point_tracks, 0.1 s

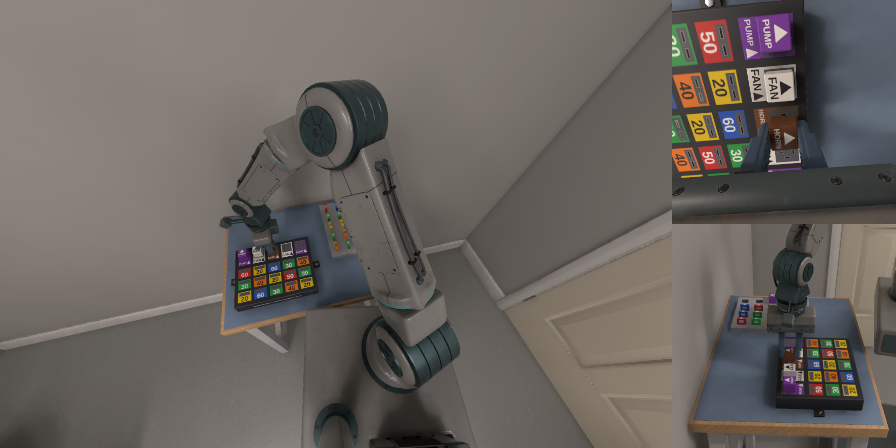R -217 69 737, 0 58 81, -24 -79 57, 27. Camera 710, 0 -59 -81
0: (259.0, 222.9, 0.640)
1: (269.7, 250.2, 0.724)
2: (268.7, 238.2, 0.750)

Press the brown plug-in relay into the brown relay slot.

0: (259.3, 223.0, 0.640)
1: (269.6, 246.8, 0.732)
2: (269.2, 241.6, 0.744)
